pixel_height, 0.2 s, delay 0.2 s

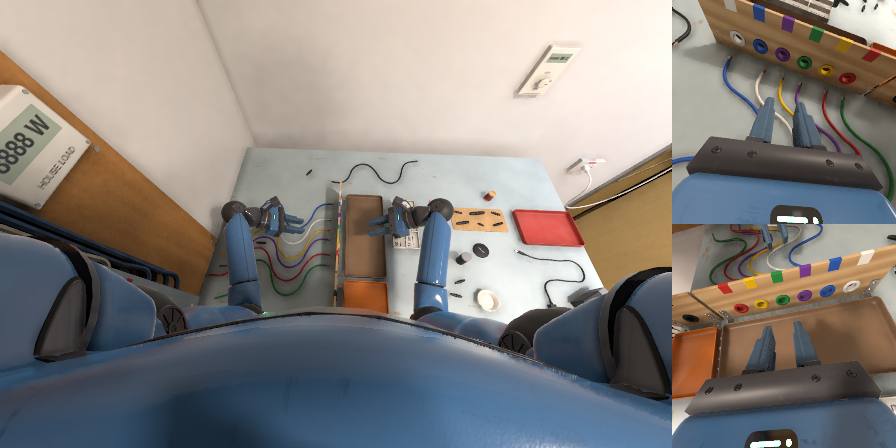R 125 697 349, -80 60 4, 6 0 100, 28. L -131 722 371, 79 61 11, 14 0 -99, 28. Base. Camera 797, 0 88 47, 100 0 0

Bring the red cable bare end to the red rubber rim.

R362250076501499509488 L310245053501483496494 B500500500
